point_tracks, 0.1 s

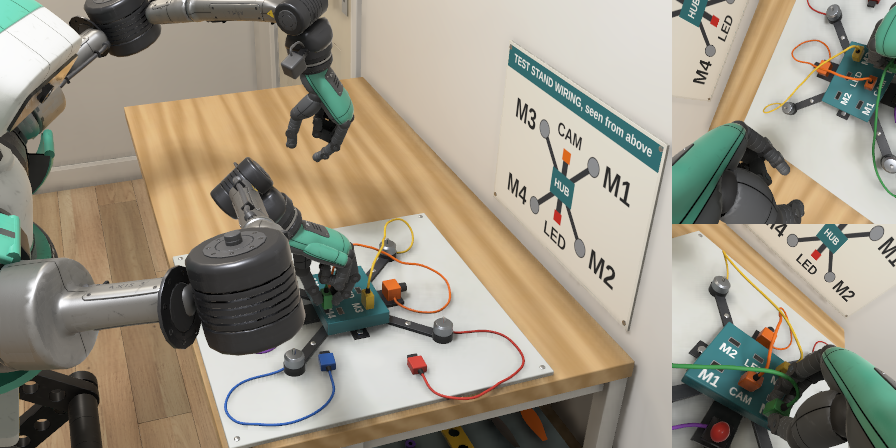R -14 100 1222, 4 87 49, 96 -16 21, 8, tips 15 36 124, 24 59 125, 7 59 126, -10 42 56, -22 42 51. L -46 -117 1319, -45 65 61, -88 -42 -20, 16, tips 15 -25 124, 16 -69 126, 6 -44 74, -10 -40 66, -22 -39 59. Base. Camera 779, 0 -86 -52
0: (320.6, 219.7, 1.163)
1: (315.4, 295.3, 1.219)
2: (334.2, 291.7, 1.225)
3: (0.015, 0.036, 0.124)
4: (0.024, 0.059, 0.125)
5: (0.007, 0.059, 0.126)
6: (-0.010, 0.042, 0.056)
7: (-0.022, 0.042, 0.051)
10: (341.1, 88.3, 1.245)
11: (294.8, 141.2, 1.315)
12: (315.7, 151.7, 1.323)
13: (0.015, -0.025, 0.124)
14: (0.016, -0.069, 0.126)
15: (0.006, -0.044, 0.074)
16: (-0.010, -0.040, 0.066)
17: (-0.022, -0.039, 0.059)
base: (0.000, 0.000, 0.000)

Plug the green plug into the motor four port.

0: (320.8, 219.7, 1.163)
1: (318.1, 294.7, 1.220)
2: (331.7, 292.2, 1.224)
3: (0.017, 0.056, 0.116)
4: (0.022, 0.050, 0.122)
5: (0.006, 0.048, 0.121)
7: (-0.021, 0.042, 0.051)
10: (365.3, 91.6, 1.268)
11: (313.1, 144.8, 1.325)
12: (332.8, 156.0, 1.334)
14: (0.015, -0.069, 0.126)
17: (-0.022, -0.040, 0.059)
base: (0.000, 0.000, 0.001)
